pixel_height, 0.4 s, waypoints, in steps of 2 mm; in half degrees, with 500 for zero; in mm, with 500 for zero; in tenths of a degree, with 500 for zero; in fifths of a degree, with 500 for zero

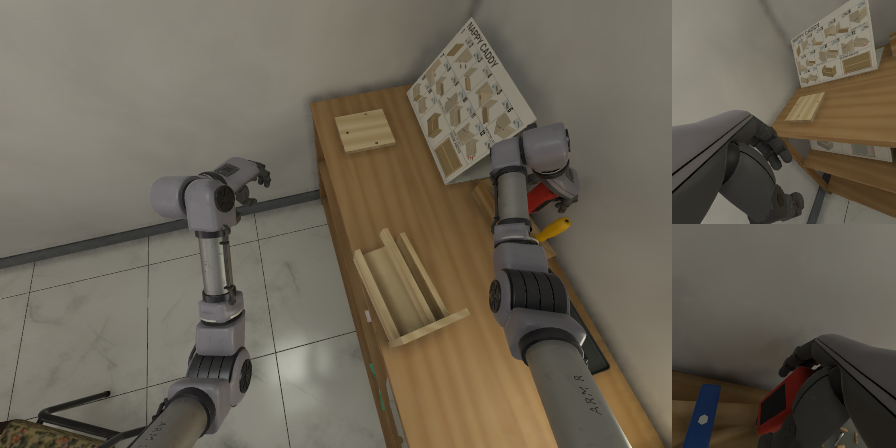R 520 654 381, 2 100 3, 99 -1 -14, 68, tips 15 5 124, 24 88 125, 5 89 125, -15 93 122, -37 88 109. L -188 613 360, 10 98 14, -44 17 -88, 36, tips 15 -21 124, 23 -72 125, 5 -73 125, -13 -73 121, -34 -73 109. Base. Head 0 66. Camera 1609, 0 91 41, 100 0 0

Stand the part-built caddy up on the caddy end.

R562171522500500500501t500500500i500500500r500496500l500500500 L257191498500500500501t500500500i500500500m500500500r500500500l500499500 B500500500
